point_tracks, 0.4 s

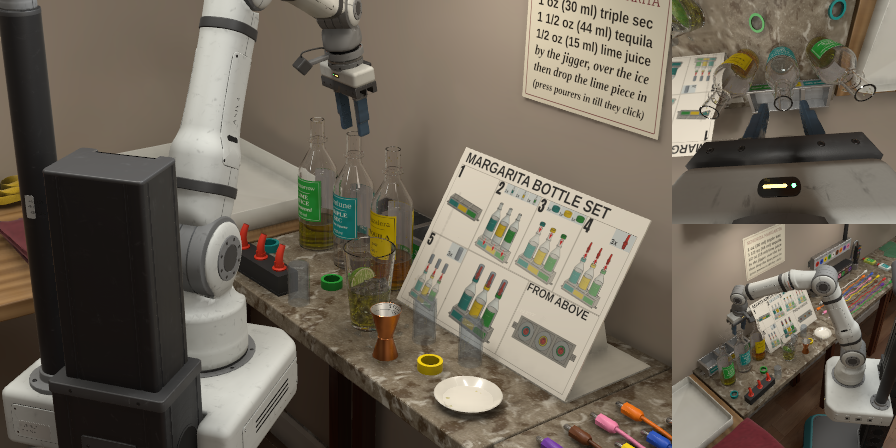R 35 -183 1970, 14 87 47, -56 -32 76, 44. Base. Camera 865, 0 -92 -38
0: (344.9, 63.3, 1.914)
1: (363.8, 128.7, 1.946)
2: (344.0, 120.0, 1.995)
base: (0.000, 0.000, 0.000)

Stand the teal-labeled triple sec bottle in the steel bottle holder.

0: (345.3, 82.4, 1.926)
1: (364.1, 147.1, 1.959)
2: (344.4, 138.0, 2.007)
